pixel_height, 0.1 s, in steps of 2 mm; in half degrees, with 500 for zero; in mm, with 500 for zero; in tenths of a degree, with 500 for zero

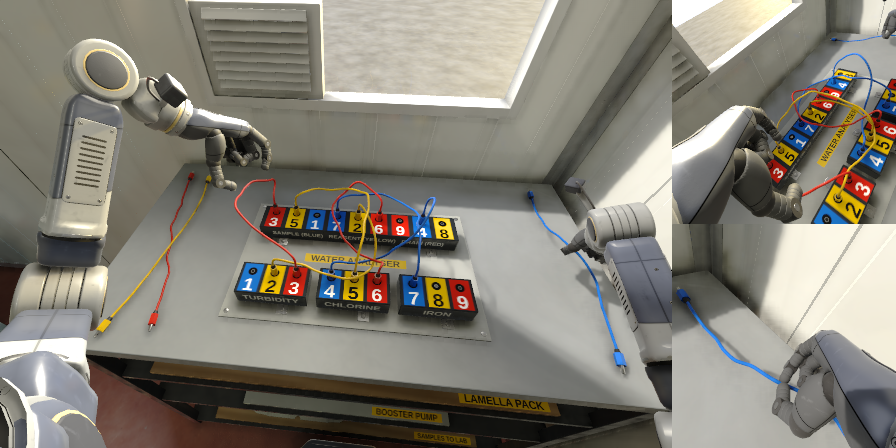R 540 547 423, -7 96 26, 96 -1 29, 0, tips 17 37 106, 19 52 109, 6 44 65, -10 41 58, -21 41 52. L -153 334 421, 26 94 -22, -62 -1 -79, 39, tips 15 -10 114, 15 -84 116, 7 -44 74, -10 -40 66, -22 -39 59. Base. Camera 1386, 0 73 68, 100 0 0

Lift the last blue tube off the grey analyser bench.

R581237441503493500500t500504498i501496497m500500501r499501500l500500500 L249177526500500500501t500500500i500499500m500500500r500500500l500500500 B500500500
